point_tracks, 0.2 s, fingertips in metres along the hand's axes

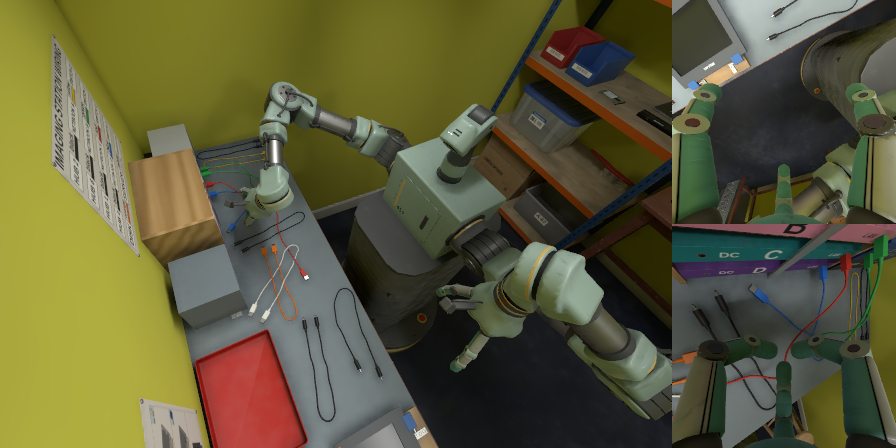R -269 -50 975, -49 11 86, 31 -90 30, 18, tips 0 -17 133, 15 9 133, -15 8 133. L 262 203 605, -9 56 82, -49 -74 45, 142, tips 0 82 147, 71 -41 147, -71 -41 147. Base. Camera 1714, 9 -56 -82
0: (261.2, 200.7, 0.871)
1: (248.1, 212.7, 0.969)
2: (252.8, 202.2, 0.981)
3 thumb: (0.000, -0.017, 0.133)
4 index: (0.015, 0.009, 0.133)
5 middle: (-0.015, 0.008, 0.133)
10: (500.2, 305.1, 0.506)
11: (441.1, 291.4, 0.641)
12: (498.2, 365.0, 0.568)
13 thumb: (0.000, 0.082, 0.147)
14 index: (0.071, -0.041, 0.147)
15 middle: (-0.071, -0.041, 0.147)
base: (0.000, 0.000, 0.000)

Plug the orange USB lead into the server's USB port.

0: (265.4, 217.4, 0.853)
1: (254.9, 225.4, 0.958)
2: (261.6, 215.5, 0.968)
5 middle: (-0.015, 0.009, 0.133)
10: (500.3, 305.2, 0.506)
11: (441.2, 291.5, 0.641)
12: (498.3, 365.1, 0.568)
